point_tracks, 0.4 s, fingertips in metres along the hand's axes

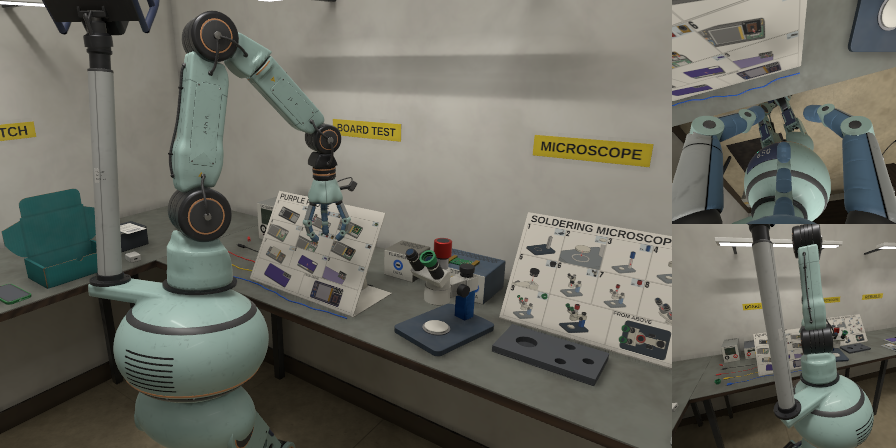R -25 26 1366, 3 95 30, 11 30 -95, 52, tips 0 -34 147, 30 17 147, -29 17 146. Base. Camera 686, -1 -95 -31
0: (323.9, 188.5, 1.329)
1: (324.5, 228.7, 1.400)
2: (326.9, 237.3, 1.332)
3 thumb: (0.000, -0.034, 0.147)
4 index: (0.030, 0.017, 0.147)
5 middle: (-0.029, 0.017, 0.146)
base: (0.000, 0.000, 0.000)

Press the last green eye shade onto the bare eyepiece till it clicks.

0: (298.9, 191.4, 1.402)
1: (296.5, 229.7, 1.470)
2: (304.9, 237.3, 1.407)
4 index: (0.030, 0.016, 0.147)
5 middle: (-0.030, 0.017, 0.146)
